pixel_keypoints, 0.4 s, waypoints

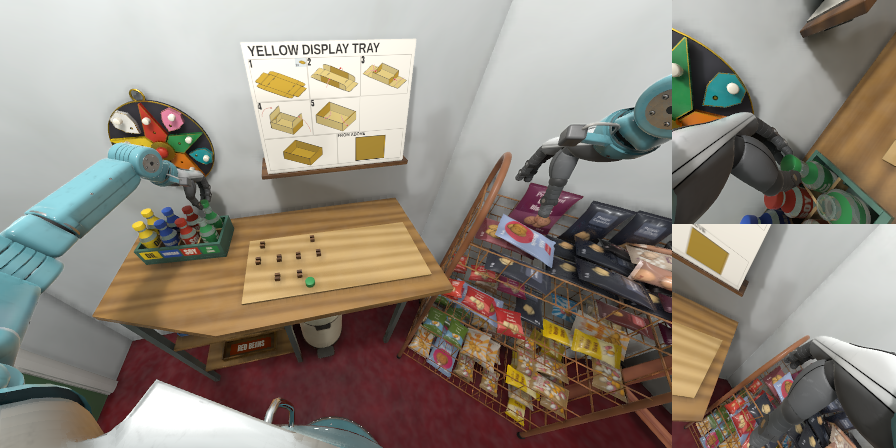R 382 -62 433, 0 72 70, 26 -67 69, 96, tips 15 -12 123, 21 106 124, 4 106 125. L -412 -69 694, -1 72 70, -4 69 -72, 21, tips 15 -28 124, 21 -65 125, 4 -63 125. Base. Camera 595, 0 -72 -70

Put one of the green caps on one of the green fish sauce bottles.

R742357501 L351417508366472515370464500t500491498i500505499m500506498 B500500500
